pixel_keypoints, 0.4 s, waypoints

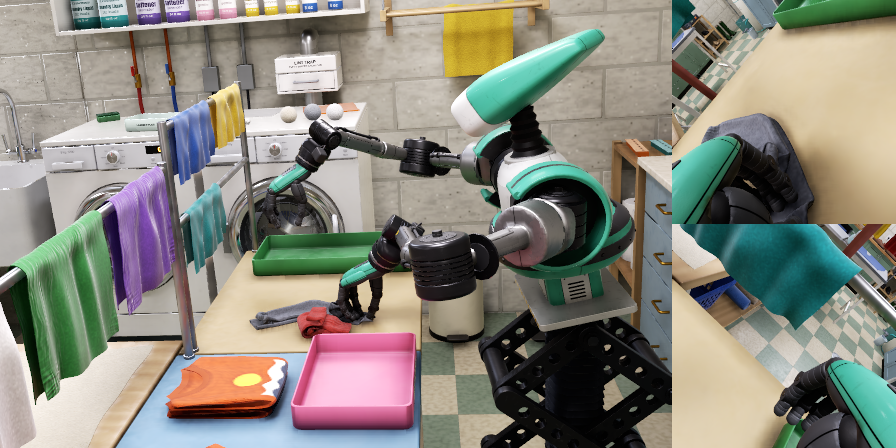R -113 -6 1833, 8 96 28, -100 9 -4, 33, tips 15 23 124, 21 71 125, 4 71 125, -13 71 121, -27 73 109. L 60 188 1647, 6 95 30, 85 11 -51, 11, tips 15 -34 124, 21 -60 126, 4 -60 125, -13 -60 122, -28 -60 109. Base. Camera 675, -8 -95 -29

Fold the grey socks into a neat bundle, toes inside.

R446421500463493500438496500t500500500i500500500m500500500l499500500 L522552502529633503522631500t500494500i500510500m500508500r500508500l501510500 B500500500
